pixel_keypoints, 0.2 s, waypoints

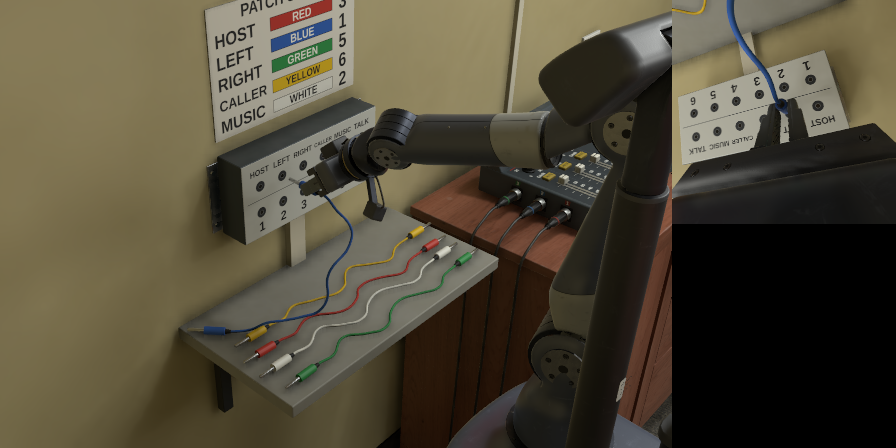R -37 -63 1417, -55 26 79, -69 39 -61, 12. Camera 953, 0 -85 -53

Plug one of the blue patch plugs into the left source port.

R517406502479437499472444504
